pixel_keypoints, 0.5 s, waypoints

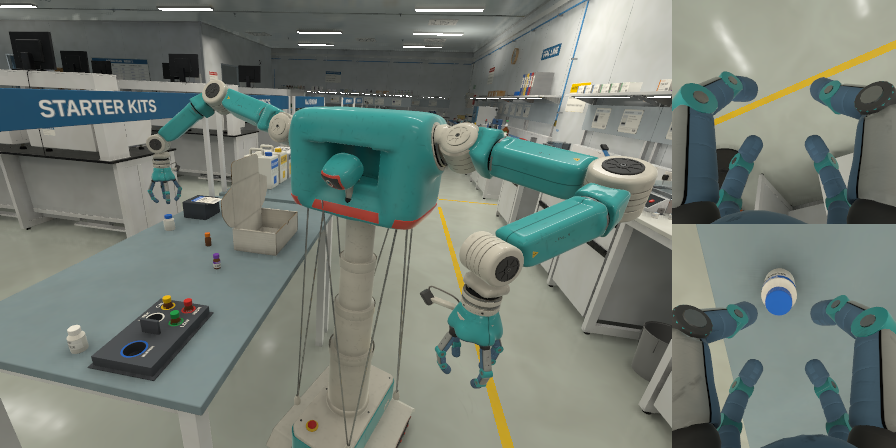R -668 -99 1304, -4 94 34, 56 31 -77, 54, tips 0 -34 123, 34 0 123, 0 34 123, -34 0 123. L 230 251 588, -3 93 37, -13 -37 92, 54, tips 0 34 123, 34 0 123, 0 -34 123, -33 0 123. Base. Camera 538, 4 -93 -36

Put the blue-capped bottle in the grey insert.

R327415502329458499332464506t500500500i500500500m500500500r500500500 L640625500617686504639736495t500500500i500500500m500500500r500500500 B500500500
